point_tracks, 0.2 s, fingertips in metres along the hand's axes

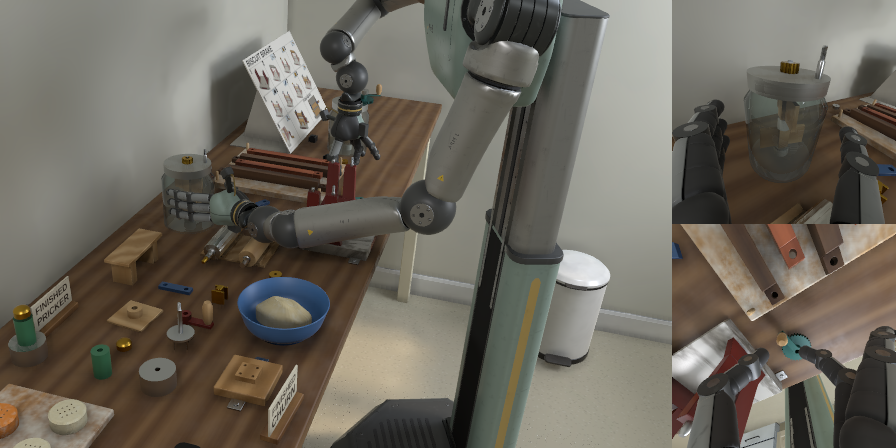R 23 -141 1750, -7 88 47, 65 -32 69, 34, tips 0 -27 145, 23 98 133, 0 25 146, -23 102 129. L -302 -68 1569, -69 -30 66, 72 -29 62, 126, tips 0 76 145, 23 -74 146, 0 -74 147, -23 -74 146. Base. Camera 792, 6 -88 -47
0: (347.6, 122.0, 1.694)
1: (337.1, 170.0, 1.732)
2: (350.9, 164.3, 1.769)
3 thumb: (0.000, -0.027, 0.145)
4 index: (0.023, 0.098, 0.133)
5 middle: (0.000, 0.025, 0.146)
6 ring: (-0.023, 0.102, 0.129)
10: (232.7, 207.9, 1.490)
11: (227.9, 184.6, 1.615)
12: (173.2, 201.8, 1.523)
13 thumb: (0.000, 0.076, 0.145)
14 index: (0.023, -0.074, 0.146)
15 middle: (0.000, -0.074, 0.147)
16 ring: (-0.023, -0.074, 0.146)
base: (0.000, 0.000, 0.000)

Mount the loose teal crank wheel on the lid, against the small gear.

0: (348.0, 126.4, 1.697)
1: (338.3, 174.5, 1.733)
2: (350.5, 168.2, 1.773)
4 index: (0.023, 0.102, 0.129)
6 ring: (-0.023, 0.102, 0.130)
10: (232.6, 207.9, 1.490)
11: (227.8, 184.5, 1.614)
12: (173.2, 201.8, 1.523)
13 thumb: (0.000, 0.075, 0.145)
14 index: (0.023, -0.074, 0.147)
16 ring: (-0.023, -0.074, 0.147)
